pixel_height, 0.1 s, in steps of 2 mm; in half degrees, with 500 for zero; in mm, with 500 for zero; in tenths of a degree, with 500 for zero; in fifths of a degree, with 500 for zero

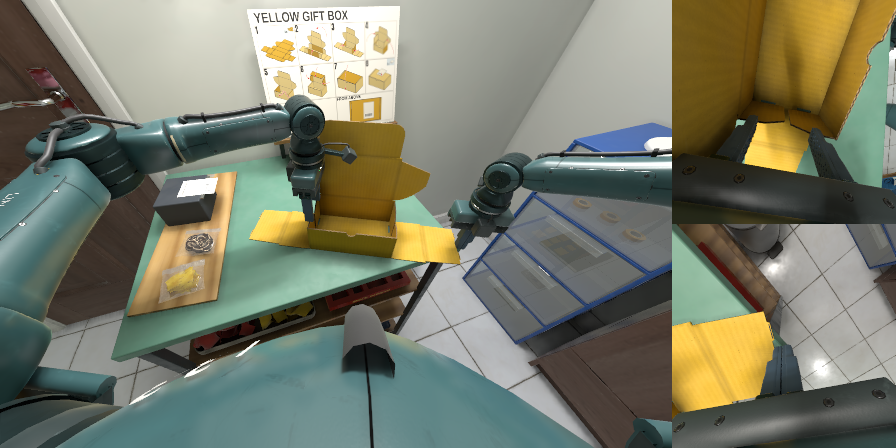R 314 445 348, 0 100 0, 99 0 -14, 0. L -57 369 405, 0 100 0, -14 0 -99, 65. Base. Head 6 47. Camera 1217, 0 73 68, 100 0 0

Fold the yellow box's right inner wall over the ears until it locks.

R458240389500500500505 L312209418499500500501 B500500500
